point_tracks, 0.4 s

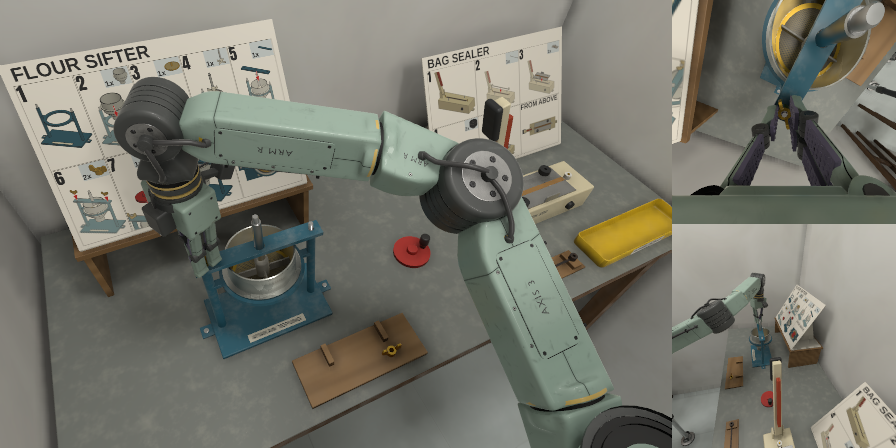R -203 48 664, -3 66 75, 79 48 -38, 14. Base. Camera 756, 4 -65 -76
0: (180.9, 199.7, 0.574)
1: (191.8, 249.6, 0.671)
2: (207.1, 261.2, 0.658)
base: (0.000, 0.000, 0.000)

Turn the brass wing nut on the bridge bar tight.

0: (180.0, 198.9, 0.572)
1: (188.9, 247.2, 0.672)
2: (208.6, 262.5, 0.654)
